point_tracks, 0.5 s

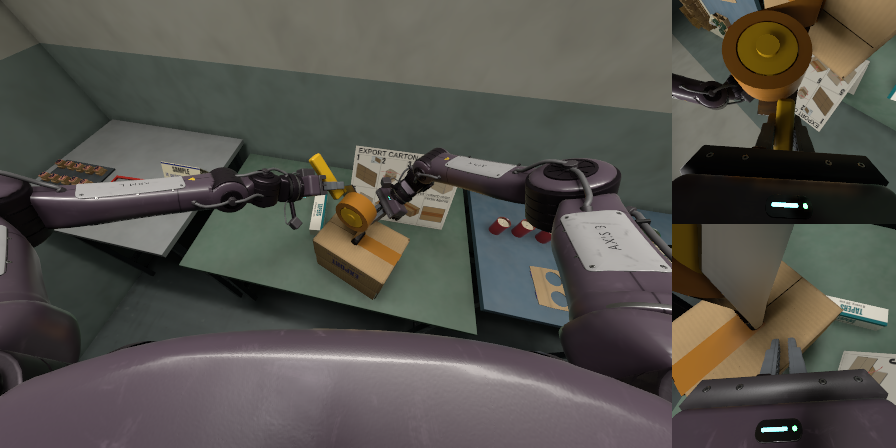R 115 -17 767, -63 56 54, -28 -81 51, 11. L 0 -105 627, 77 -13 62, -63 -3 78, 22. Base. Camera 847, 0 -54 -84
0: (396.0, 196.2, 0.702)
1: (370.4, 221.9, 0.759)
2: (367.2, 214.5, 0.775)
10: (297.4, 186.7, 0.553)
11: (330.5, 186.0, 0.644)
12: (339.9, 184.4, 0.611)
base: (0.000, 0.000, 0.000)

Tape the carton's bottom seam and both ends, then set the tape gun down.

0: (395.3, 198.0, 0.707)
1: (370.1, 223.5, 0.765)
2: (366.9, 216.2, 0.781)
10: (275.6, 179.9, 0.601)
11: (313.1, 179.6, 0.677)
12: (316.3, 177.9, 0.660)
